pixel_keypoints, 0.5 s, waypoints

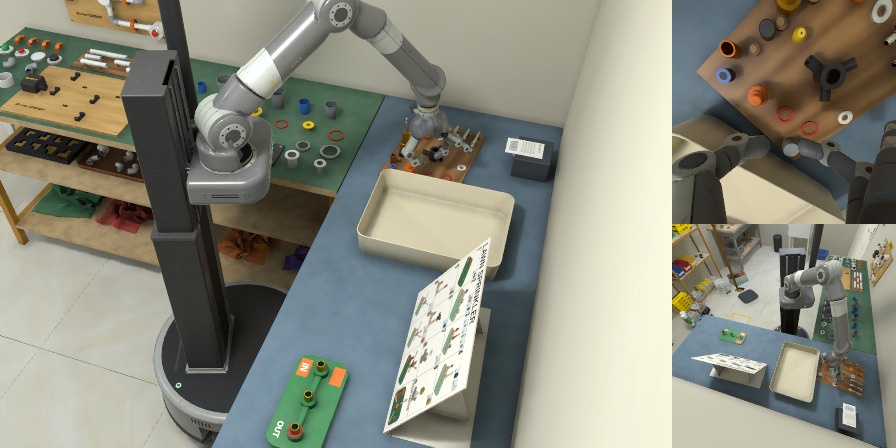R 286 -196 2069, 11 74 67, 93 -31 19, 33, tips 0 -29 158, 30 125 157, 0 27 161, -30 124 157. Base. Camera 1413, 0 -70 -71

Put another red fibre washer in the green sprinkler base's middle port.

R591367516584418516599411515t500500500i500500500m500500500r500500500 B500500500
